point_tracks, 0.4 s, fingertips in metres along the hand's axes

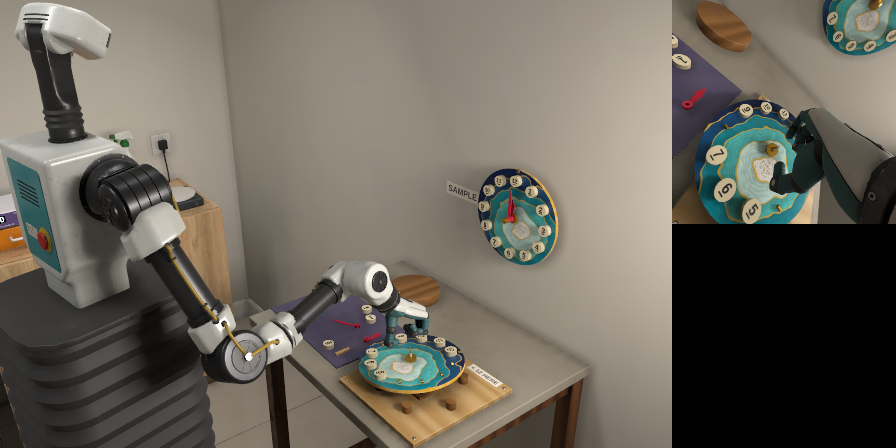R 157 265 1437, 8 94 34, 82 -26 51, 24, tips 16 18 108, 17 72 108, 6 43 74, -10 40 66, -22 39 60. Base. Camera 1729, -4 -91 -41
0: (402.6, 293.3, 1.396)
1: (397.4, 344.8, 1.426)
2: (412.5, 337.9, 1.448)
3 thumb: (0.016, 0.018, 0.108)
4 index: (0.017, 0.072, 0.108)
5 middle: (0.006, 0.043, 0.074)
6 ring: (-0.010, 0.040, 0.066)
7 little: (-0.022, 0.039, 0.060)
base: (0.000, 0.000, 0.000)

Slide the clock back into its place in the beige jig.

0: (406.8, 291.2, 1.406)
1: (402.7, 342.3, 1.436)
2: (416.5, 336.8, 1.453)
3 thumb: (0.017, 0.022, 0.106)
4 index: (0.017, 0.071, 0.107)
7 little: (-0.021, 0.039, 0.060)
